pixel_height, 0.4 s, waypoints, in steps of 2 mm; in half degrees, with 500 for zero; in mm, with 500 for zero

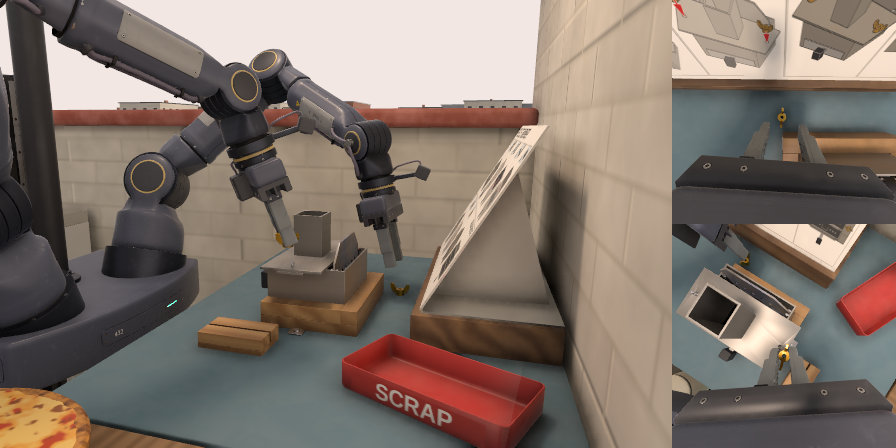R -74 164 731, 33 94 11, 35 -2 -94, 14. L 109 242 894, 23 97 -9, -36 0 -93, 40. Camera 1154, 0 20 98, 100 -1 0

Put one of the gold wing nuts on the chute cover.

R279243487501494501486 L393257456
